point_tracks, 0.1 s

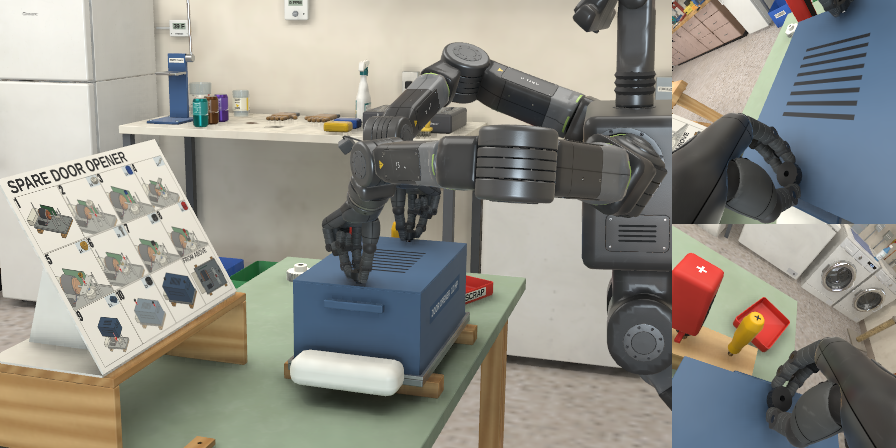R 138 15 1877, 0 98 22, 57 -18 81, 18, tips 16 30 124, 24 63 125, 5 63 124, -10 41 57, -22 41 52. L 37 77 1600, 1 98 22, 41 20 -89, 18, tips 14 -31 124, 23 -64 125, 5 -63 125, -10 -41 57, -21 -40 52. Base. Camera 630, 0 -98 -22
0: (408.9, 168.2, 1.851)
1: (402.6, 232.6, 1.861)
2: (412.8, 228.9, 1.892)
3: (0.016, 0.030, 0.124)
4: (0.024, 0.063, 0.125)
5: (0.005, 0.063, 0.124)
6: (-0.010, 0.041, 0.057)
7: (-0.022, 0.041, 0.052)
10: (358.0, 197.7, 1.574)
11: (363.1, 273.4, 1.583)
12: (353.1, 267.8, 1.617)
13: (0.014, -0.031, 0.124)
14: (0.023, -0.064, 0.125)
15: (0.005, -0.063, 0.125)
16: (-0.010, -0.041, 0.057)
17: (-0.021, -0.040, 0.052)
base: (0.000, 0.000, 0.000)

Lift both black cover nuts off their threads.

0: (409.1, 168.0, 1.851)
1: (407.5, 232.0, 1.866)
2: (408.7, 229.2, 1.889)
3: (0.017, 0.055, 0.114)
4: (0.022, 0.053, 0.121)
5: (0.006, 0.053, 0.120)
6: (-0.010, 0.042, 0.056)
7: (-0.022, 0.042, 0.051)
10: (358.6, 197.7, 1.574)
11: (363.8, 271.9, 1.592)
12: (353.3, 269.2, 1.609)
13: (0.018, -0.056, 0.115)
14: (0.022, -0.052, 0.121)
15: (0.006, -0.052, 0.120)
16: (-0.010, -0.042, 0.056)
17: (-0.021, -0.041, 0.051)
